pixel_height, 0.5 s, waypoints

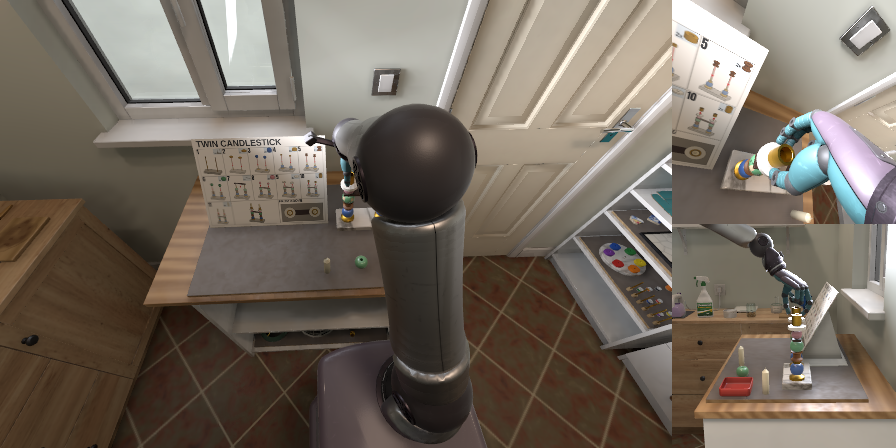R 41 527 596, -2 100 -1, 25 2 97, 35, tips 15 22 124, 24 72 125, 7 72 126, -10 41 65, -22 39 58. Base. Head -4 52. Camera 753, 0 78 62, 100 0 0

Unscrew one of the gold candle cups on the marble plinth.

R349175229501630497493t500505500i500495500m500494500r500500501l500500500 B500500500
